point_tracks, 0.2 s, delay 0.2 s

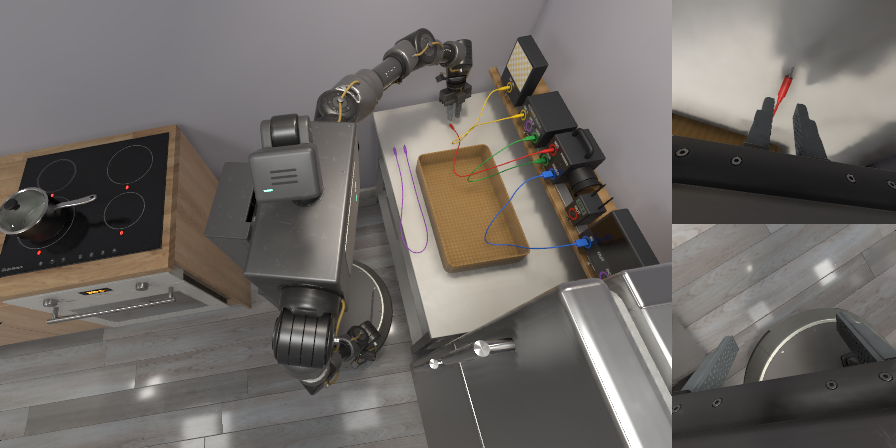R 65 538 1368, -23 71 67, -96 -26 -5, 110. L 472 -433 1394, 19 64 74, 93 -37 8, 23. Base. Camera 1968, -9 -42 -90
0: (360.0, 345.3, 1.288)
1: (367.4, 363.8, 1.371)
2: (335.6, 355.8, 1.364)
10: (454.7, 86.9, 1.305)
11: (457.5, 113.1, 1.396)
12: (447.9, 116.7, 1.392)
base: (0.000, 0.000, 0.000)

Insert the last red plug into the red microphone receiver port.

0: (360.0, 345.3, 1.288)
1: (367.4, 363.8, 1.371)
2: (335.6, 355.8, 1.365)
10: (454.3, 95.3, 1.337)
11: (456.2, 121.3, 1.426)
12: (446.1, 123.6, 1.426)
